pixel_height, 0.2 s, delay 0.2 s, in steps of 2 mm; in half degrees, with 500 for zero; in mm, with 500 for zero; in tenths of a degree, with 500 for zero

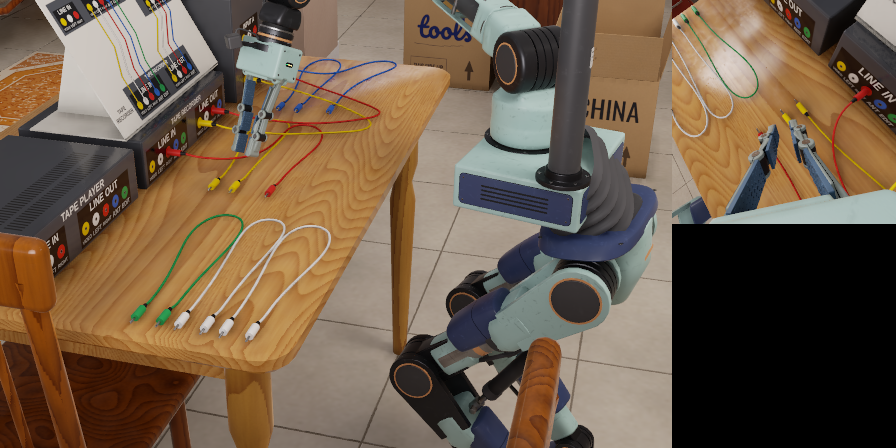R -167 727 1674, -28 91 -32, -77 -1 64, 21. Base. Camera 1571, -1 47 88, 100 1 0

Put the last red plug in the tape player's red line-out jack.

R267157413500456500500 B500500500
